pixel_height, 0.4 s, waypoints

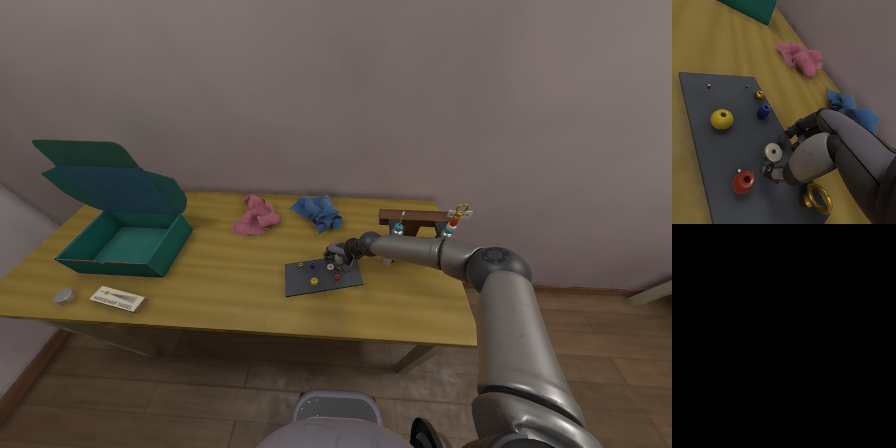R -17 665 388, -22 96 -20, -66 0 75, 20, tips 12 17 104, 13 62 106, 6 37 62, -8 34 55. Base. Camera 695, 0 76 65, 100 0 0

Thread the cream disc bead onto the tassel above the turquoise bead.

R330265024500500500499t500501500i500499500m500500500r500500500 B500500500
